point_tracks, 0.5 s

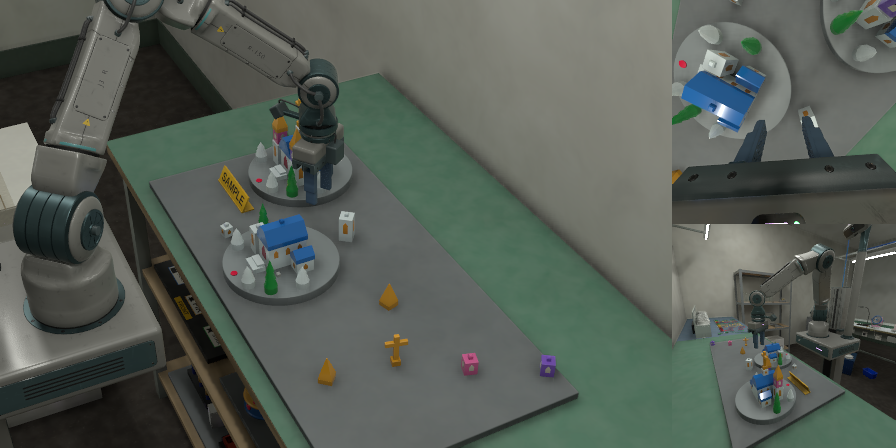R -32 -63 1875, 0 80 60, 48 -53 70, 44. Base. Camera 2052, 0 -79 -61
0: (317.4, 134.0, 1.802)
1: (309.3, 197.9, 1.852)
2: (326.2, 180.5, 1.897)
base: (0.000, 0.000, 0.000)

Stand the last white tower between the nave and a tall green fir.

0: (346.1, 144.1, 1.837)
1: (342.3, 207.4, 1.885)
2: (349.1, 188.0, 1.935)
